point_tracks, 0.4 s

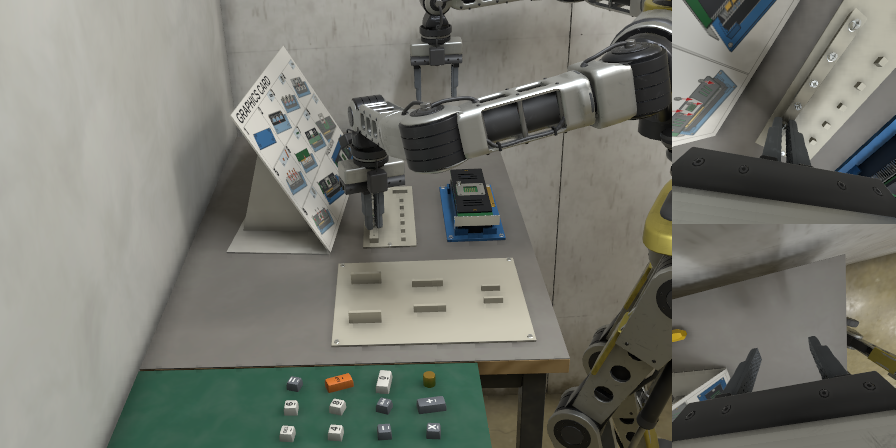R 224 -291 1833, 6 88 46, 100 -4 -7, 67. L 69 -5 1512, 6 89 46, 96 -18 21, 8. Base. Camera 722, -7 -89 -46
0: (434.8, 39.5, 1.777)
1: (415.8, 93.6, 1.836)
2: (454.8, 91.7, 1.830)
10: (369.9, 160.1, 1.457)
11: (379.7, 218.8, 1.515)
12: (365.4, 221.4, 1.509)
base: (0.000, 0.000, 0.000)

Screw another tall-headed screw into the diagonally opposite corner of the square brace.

0: (434.8, 39.5, 1.778)
1: (415.8, 93.6, 1.836)
2: (454.8, 91.7, 1.830)
10: (369.4, 140.0, 1.439)
11: (377.3, 200.5, 1.497)
12: (366.9, 202.4, 1.492)
